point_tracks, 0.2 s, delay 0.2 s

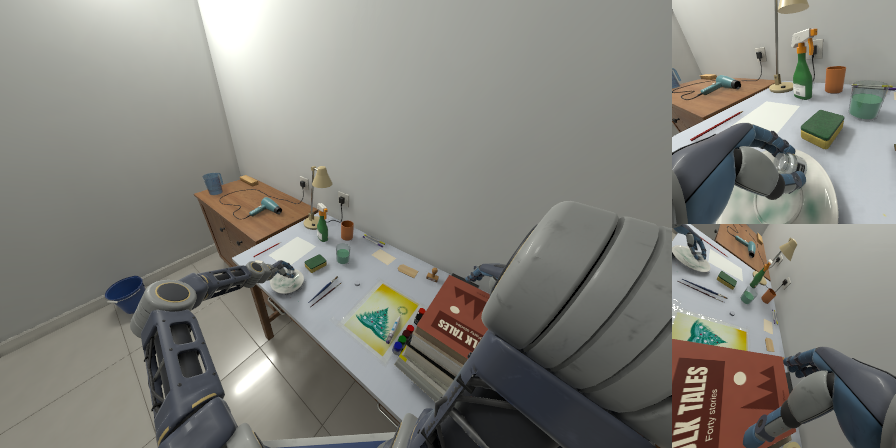R 359 171 551, 0 83 55, -5 -55 83, 81, tips 13 -10 103, 18 89 104, 3 90 105, -11 90 102. L -199 219 998, 65 54 53, 21 55 -81, 21, tips 13 -23 104, 20 -56 106, 5 -57 105, -8 -36 47. Camera 795, 0 -83 -56
0: (501.1, 256.1, 0.485)
1: (494.1, 310.7, 0.509)
2: (469.8, 277.3, 0.593)
3: (0.013, -0.010, 0.103)
4: (0.018, 0.089, 0.104)
5: (0.003, 0.090, 0.105)
6: (-0.011, 0.090, 0.102)
10: (268.5, 260.0, 0.934)
11: (290.5, 275.6, 0.981)
12: (290.1, 268.9, 1.015)
13: (0.013, -0.023, 0.104)
14: (0.020, -0.056, 0.106)
15: (0.005, -0.057, 0.105)
16: (-0.008, -0.036, 0.047)

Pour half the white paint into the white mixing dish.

0: (501.2, 256.1, 0.485)
1: (494.2, 310.7, 0.509)
2: (469.9, 277.3, 0.593)
10: (269.0, 259.8, 0.934)
11: (290.9, 274.2, 0.987)
12: (290.6, 270.0, 1.008)
13: (0.014, -0.034, 0.101)
14: (0.019, -0.050, 0.104)
15: (0.005, -0.051, 0.103)
16: (-0.008, -0.035, 0.047)
